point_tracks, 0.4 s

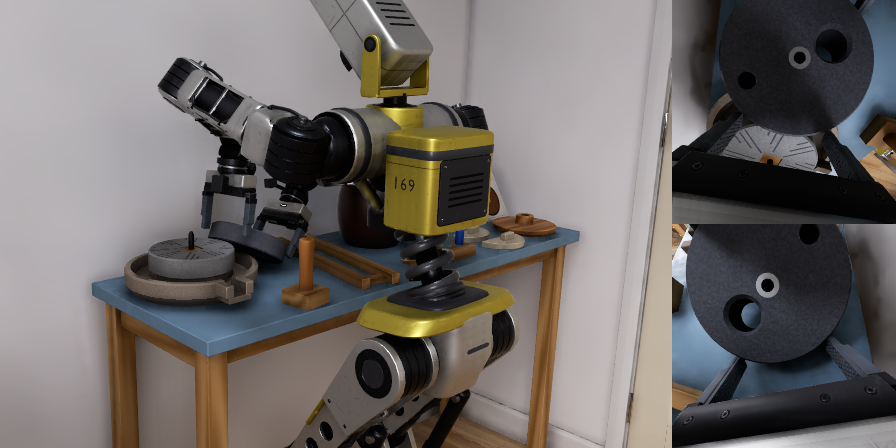R -158 58 1843, -39 86 -34, -82 -15 55, 110. L -243 7 1701, -12 99 9, 82 15 -55, 110. Base. Camera 527, 2 -97 -23
0: (289.5, 204.7, 1.884)
1: (290.5, 251.9, 1.807)
2: (248.5, 242.8, 1.879)
10: (230.7, 172.2, 1.690)
11: (247.2, 230.8, 1.665)
12: (203.6, 222.0, 1.737)
base: (0.000, 0.000, 0.000)

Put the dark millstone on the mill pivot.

0: (288.7, 207.0, 1.879)
1: (288.2, 253.9, 1.800)
2: (246.7, 244.2, 1.873)
10: (232.9, 174.3, 1.696)
11: (247.8, 232.9, 1.669)
12: (204.9, 223.5, 1.742)
